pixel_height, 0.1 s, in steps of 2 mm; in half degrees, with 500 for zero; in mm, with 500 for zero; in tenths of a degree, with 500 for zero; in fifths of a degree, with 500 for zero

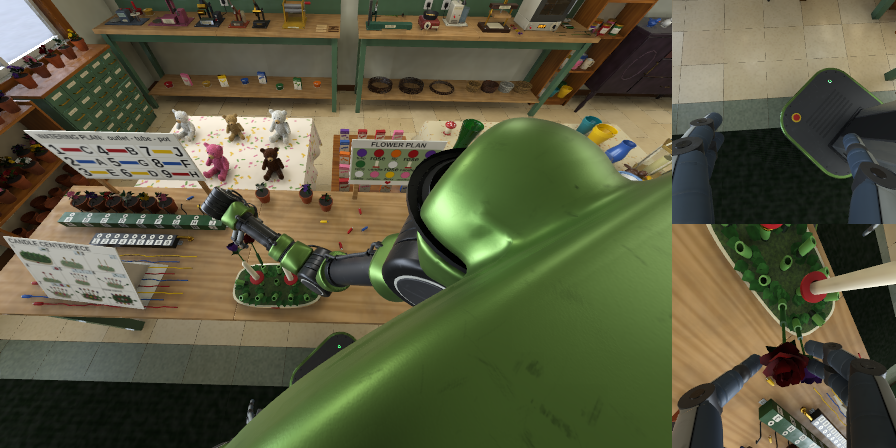R -315 741 397, -13 97 -19, -51 -23 -83, 46, tips 0 -32 145, 12 30 147, -12 32 147. L -245 1104 -152, 6 89 45, 98 3 -17, 126, tips 0 75 145, 12 -74 147, -12 -74 147. Base. Head -42 57. Camera 1810, 1 85 53, 100 -1 0

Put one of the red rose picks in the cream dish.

R249238533500500500485t500509498i500493499m500493499 L269409353 B500500500
